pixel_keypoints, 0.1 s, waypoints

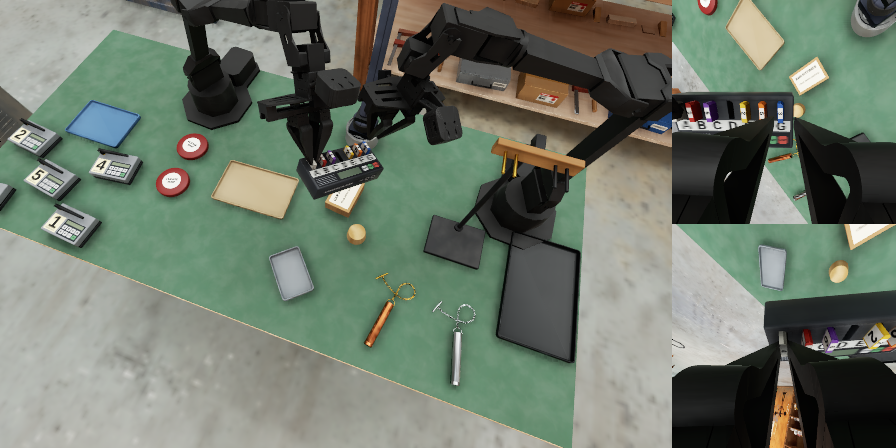R -39 -112 545, 6 85 52, 83 -33 45, 5. L 74 -162 580, -34 45 82, 84 -25 49, 18. Camera 779, 1 -40 -92

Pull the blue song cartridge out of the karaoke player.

R468287501472403503481399499 L562312546538380541523387544
